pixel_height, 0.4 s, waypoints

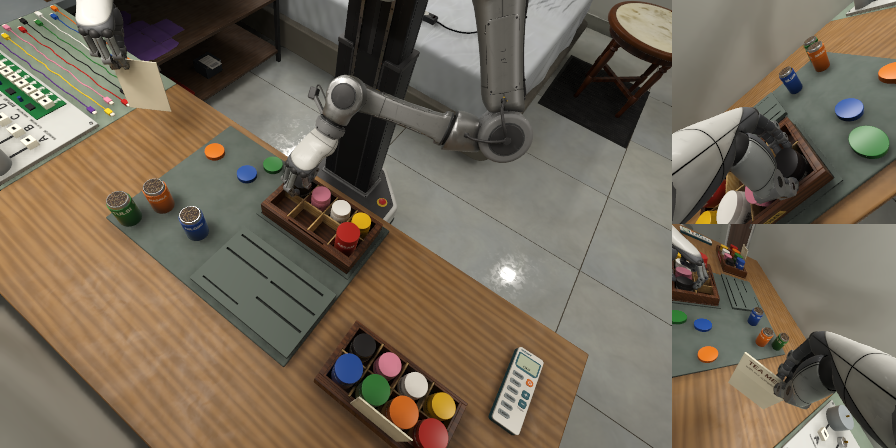R -425 548 726, 0 100 -1, 7 -1 -100, 0, tips 18 46 133, 25 60 134, 7 58 132, -11 43 71. L -13 698 535, 0 100 0, 66 0 75, 41, tips 14 -20 134, 27 -78 136, 7 -78 135, -11 -47 60. Base. Camera 770, 8 85 52, 100 -10 0

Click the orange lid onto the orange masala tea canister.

R121060222t504520491i498490496m499491495r500500500 L301177085500500500525t498512500i499484500m500484500r500503510 B500500500
